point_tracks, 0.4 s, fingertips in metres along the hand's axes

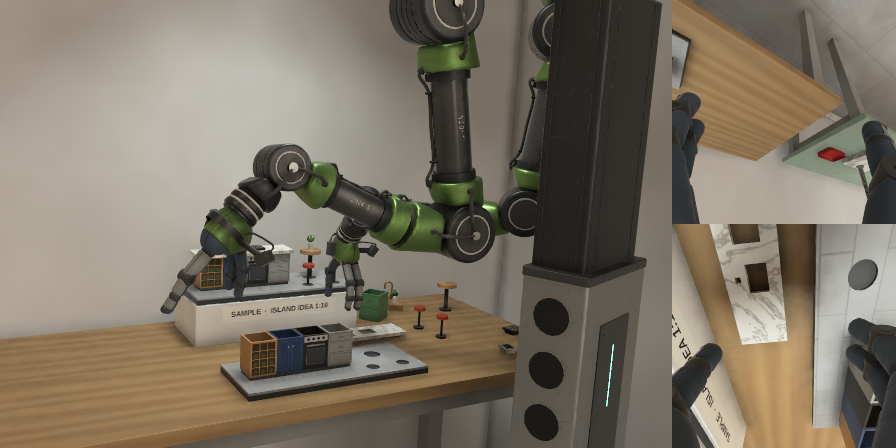R 10 172 1714, -9 99 13, 47 16 -87, 103, tips 0 -61 145, 12 59 146, -12 59 147. L -207 111 1140, -38 85 37, -54 12 -83, 126, tips 0 75 145, 12 -74 147, -12 -74 147. Base. Camera 580, 4 -99 -17
0: (344.2, 246.1, 1.698)
1: (327.3, 289.8, 1.767)
2: (352.0, 302.8, 1.660)
3 thumb: (0.000, -0.061, 0.145)
4 index: (0.012, 0.059, 0.146)
5 middle: (-0.012, 0.059, 0.147)
10: (228.3, 229.0, 1.096)
11: (169.2, 303.3, 1.079)
12: (233.6, 284.8, 1.201)
13 thumb: (0.000, 0.075, 0.145)
14 index: (0.012, -0.074, 0.147)
15 middle: (-0.012, -0.074, 0.147)
base: (0.000, 0.000, 0.000)

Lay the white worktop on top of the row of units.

0: (358.9, 255.6, 1.761)
1: (344.4, 297.2, 1.833)
2: (369.2, 310.2, 1.726)
3 thumb: (0.000, -0.060, 0.145)
4 index: (0.012, 0.060, 0.146)
5 middle: (-0.012, 0.060, 0.146)
10: (228.3, 228.9, 1.096)
11: (169.3, 303.3, 1.079)
12: (233.7, 284.7, 1.201)
